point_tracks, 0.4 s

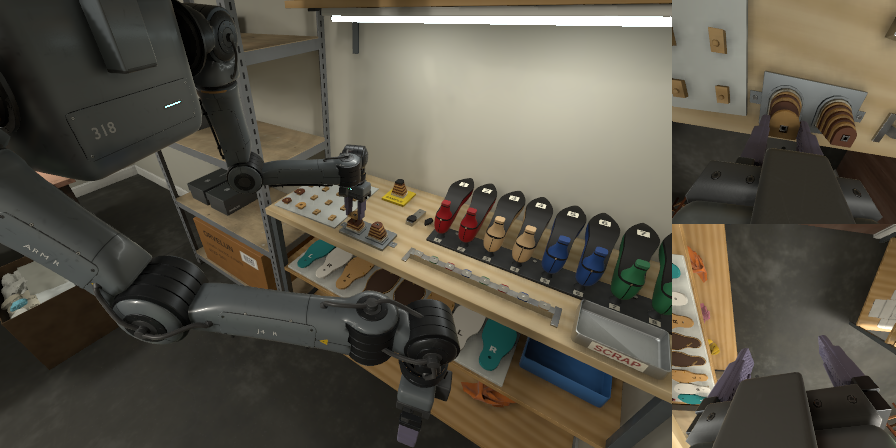R 132 314 552, 4 81 59, -36 56 -75, 94. L 66 -37 1100, 4 81 59, 80 33 -50, 40. Base. Camera 699, -4 -81 -59
0: (419.9, 367.1, 0.482)
1: (417.4, 374.9, 0.595)
2: (405.1, 440.2, 0.510)
10: (354.0, 181.3, 1.029)
11: (361.4, 215.0, 1.084)
12: (347.0, 209.5, 1.115)
base: (0.000, 0.000, 0.000)

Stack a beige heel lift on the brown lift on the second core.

0: (419.9, 367.0, 0.482)
1: (417.4, 374.8, 0.595)
2: (405.1, 440.1, 0.510)
10: (354.1, 182.4, 1.031)
11: (356.7, 214.1, 1.097)
12: (351.8, 212.2, 1.107)
